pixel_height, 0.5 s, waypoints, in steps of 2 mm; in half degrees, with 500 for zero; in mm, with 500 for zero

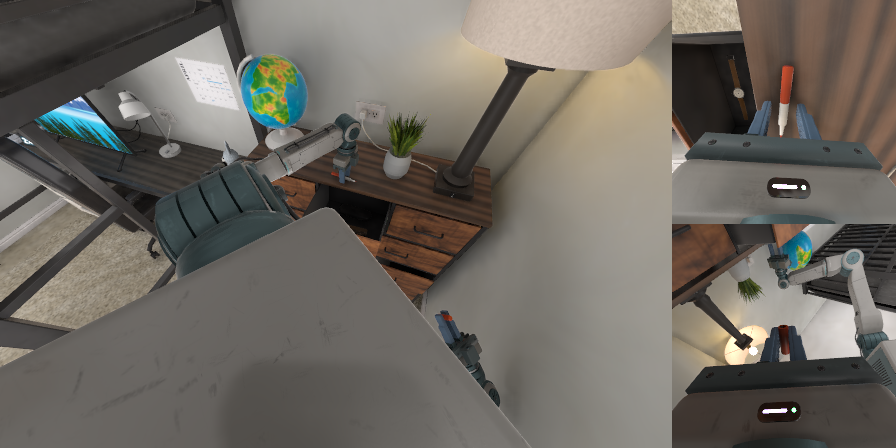R 292 649 139, -40 -41 82, -85 -16 -49, 12. L 35 624 661, 0 100 0, 46 0 89, 36. Camera 1640, 0 82 57, 100 0 0

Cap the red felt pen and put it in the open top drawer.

R442316495500500500488 L344175508500500500464
